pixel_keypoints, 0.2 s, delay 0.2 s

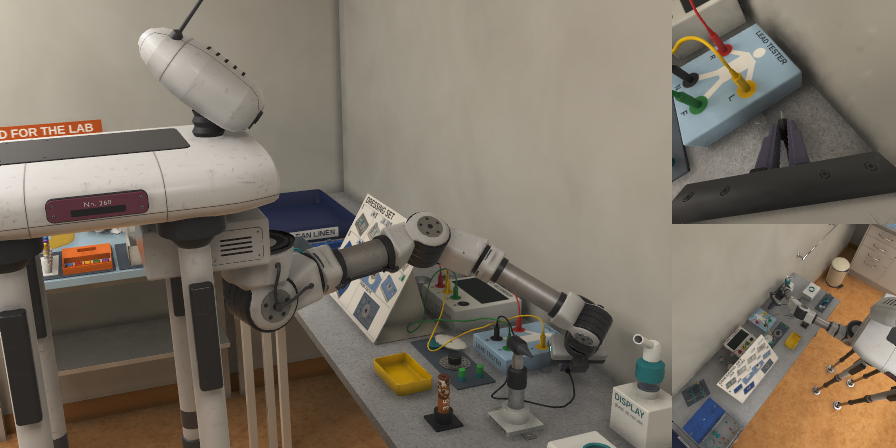R 507 309 1682, 6 51 86, 100 0 -6, 11. Base. Camera 836, -3 -96 -29

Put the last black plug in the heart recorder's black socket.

R730606500721652494731653492 B500500500
